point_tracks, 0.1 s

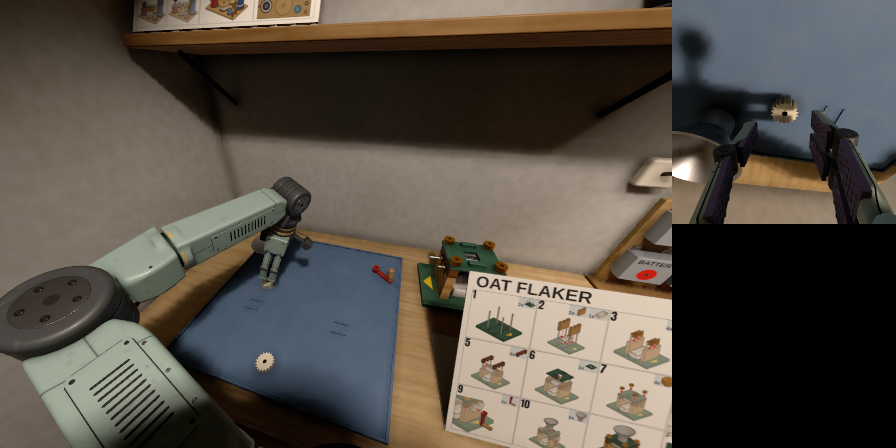R -184 122 646, -34 75 57, -10 57 -82, 56. Base. Camera 550, 0 -83 -56
0: (279.3, 235.4, 0.578)
1: (275.2, 256.3, 0.677)
2: (266.5, 275.4, 0.615)
base: (0.000, 0.000, 0.000)

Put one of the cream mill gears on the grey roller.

0: (278.3, 239.3, 0.586)
1: (274.4, 259.7, 0.684)
2: (265.7, 278.7, 0.622)
